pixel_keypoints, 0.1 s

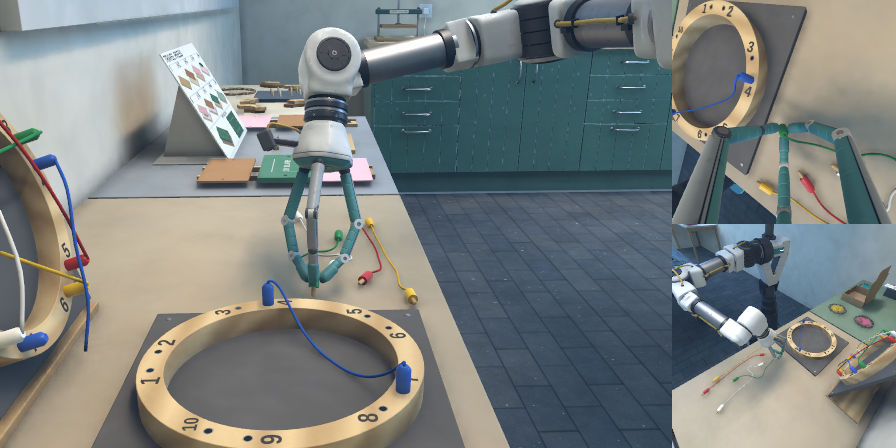R -27 66 874, -6 99 -11, 13 11 98, 12, tips 0 -14 199, 11 7 199, -9 5 198. Base. Camera 1145, 0 -95 -32

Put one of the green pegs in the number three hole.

R485436499477568501481570496t500501500i499499500m501500500 B500500500
